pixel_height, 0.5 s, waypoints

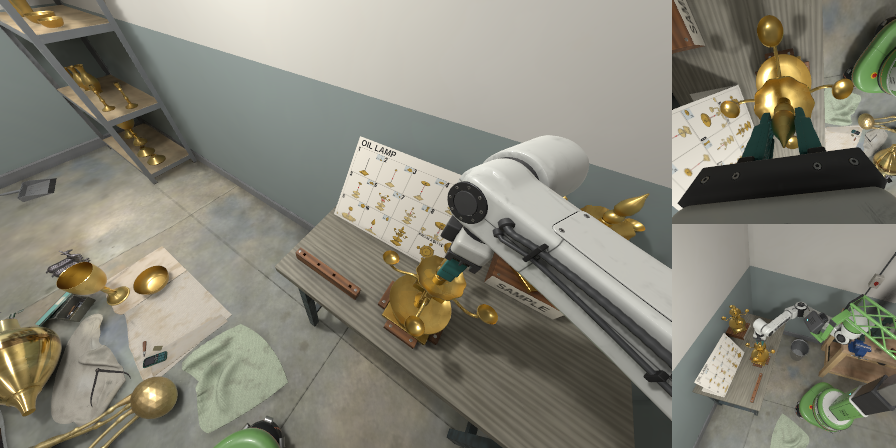R 222 392 203, 0 100 0, -60 0 -80, 31. Base. Head 75 52. Camera 676, 0 79 62, 100 0 0

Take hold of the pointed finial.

R450265285500621500469 B500500500 E499500
